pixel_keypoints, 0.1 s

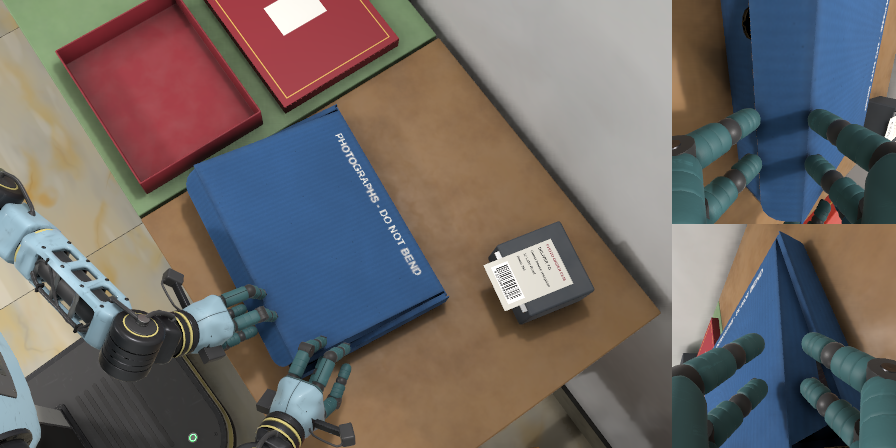R -5 192 1115, 45 -55 70, 5 80 60, 24, tips 18 -21 131, 19 20 131, -19 20 131, -19 -20 131. L -120 131 1139, 60 -9 80, 65 -53 -55, 31, tips 19 24 131, 19 -24 131, -19 -24 131, -19 23 131. Base. Camera 1221, 1 -30 -95

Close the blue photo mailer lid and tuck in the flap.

R456792490495675483498725497t500487500i500513500m500513500r500487500 L357656500427621501408643499t500500500i500501500m500501500r500501500 B500500500
